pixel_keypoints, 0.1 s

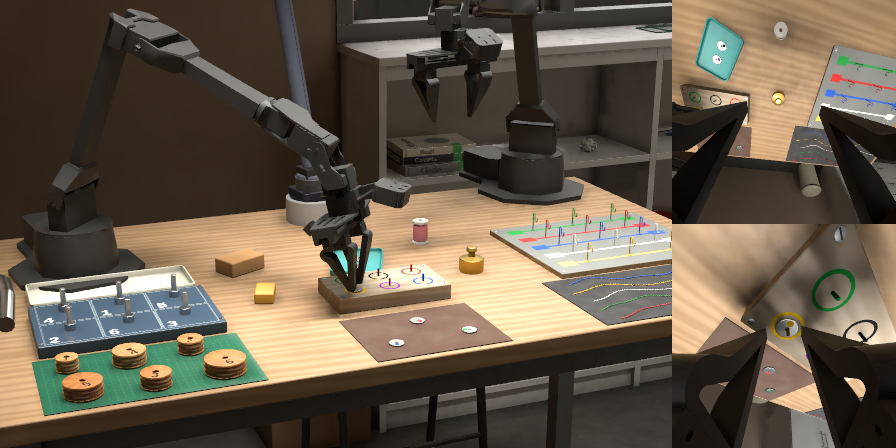R 29 82 1660, 24 95 20, 36 -28 89, 32. L 189 -180 1812, 5 96 29, 89 -17 42, 66. Camera 611, -1 -96 -29

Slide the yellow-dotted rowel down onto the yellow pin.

R501449497517573498527558495 L614222500
